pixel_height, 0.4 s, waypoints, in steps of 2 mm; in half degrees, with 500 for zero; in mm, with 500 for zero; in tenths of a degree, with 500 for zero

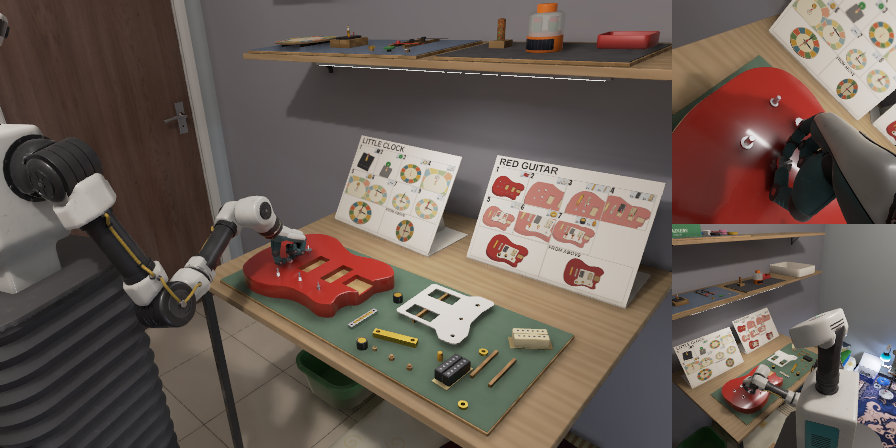R -181 672 1248, -1 100 0, 66 1 75, 6, tips 18 32 106, 18 61 108, 7 45 63, -10 41 57, -21 41 51. Base. Camera 1504, -3 41 91, 100 8 0

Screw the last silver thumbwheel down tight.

R288261417500608500494t501508497i501491495m500500500r499500499l500500500 B500500500
